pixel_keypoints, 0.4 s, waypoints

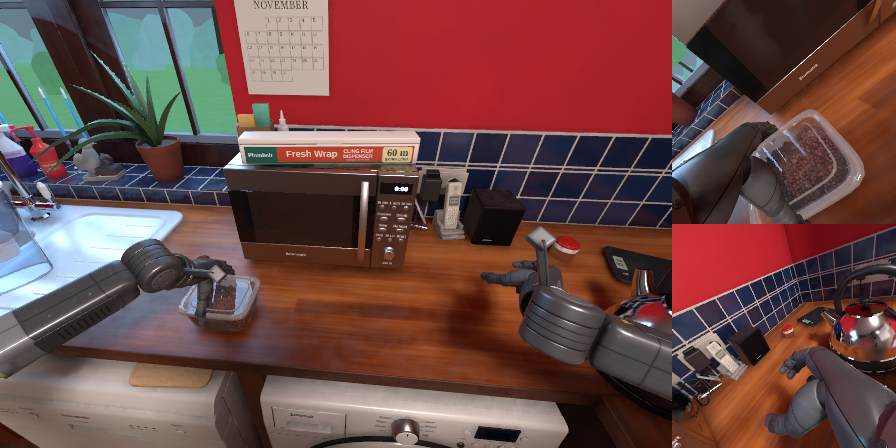R 331 96 560, -21 2 98, 97 -14 21, 60, tips 15 9 125, 23 84 126, 6 84 126, -10 40 66, -21 39 60. L -282 173 677, 0 82 57, -13 56 -82, 96, tips 16 22 117, 21 -118 117, 4 -113 121, -13 -115 117, -27 -105 102. Base. Head 0 34. Camera 1495, 0 -82 -57

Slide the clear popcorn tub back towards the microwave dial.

R726587500647576499683566501t500500500i500500500r500500500l501500500 L399550500399637500418580500t497498500i501509503m500503501r501507503l498498499 B500500500 E500501
